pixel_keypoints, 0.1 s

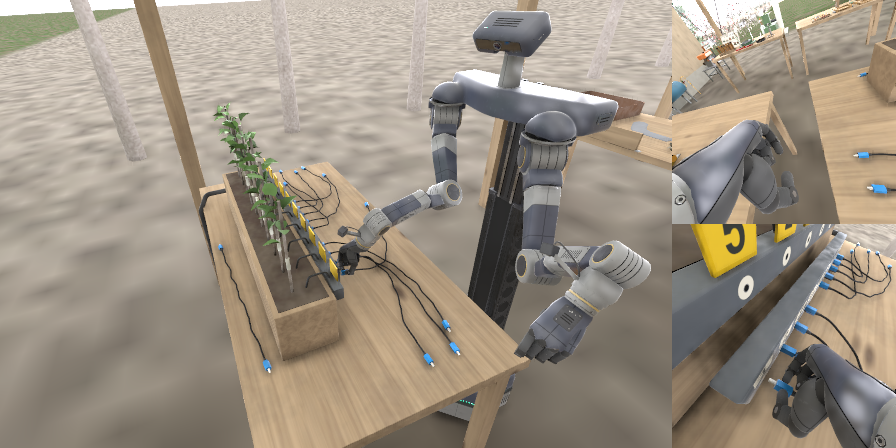R 30 170 1219, -15 97 18, -46 -23 86, 3, tips 17 33 107, 18 58 108, 6 45 62, -10 43 56, -22 42 50. L 388 252 743, -16 69 71, 73 -40 55, 16, tips 17 -25 107, 17 -68 107, 7 -44 74, -10 -40 66, -21 -39 59. Base. Camera 854, -5 -84 -55

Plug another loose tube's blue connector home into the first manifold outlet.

R511523497507575501504573494t501511494i503487491m500500500r500500500l500500500 L719636500690672502680689498t500500500i500500500m500500500r500500499l500500500 B500500500
